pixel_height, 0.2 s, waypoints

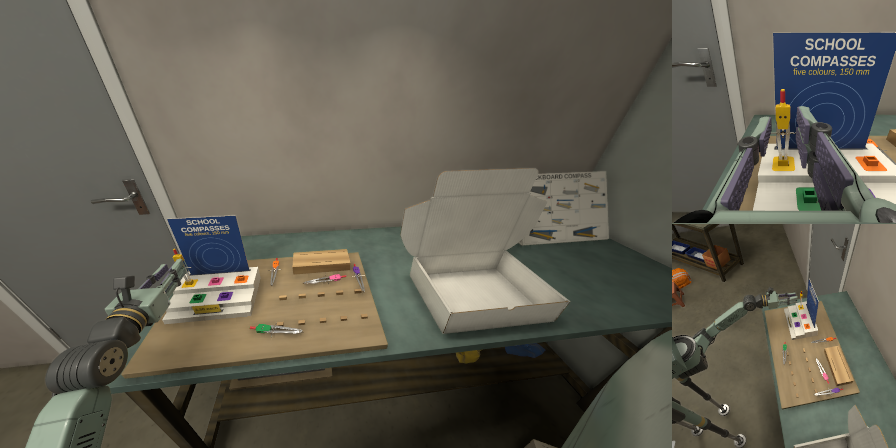R -434 402 443, -11 6 99, 99 1 11, 30. Base. Camera 567, 0 51 86, 100 0 0

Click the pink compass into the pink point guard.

R169273168491501506500 B500500500
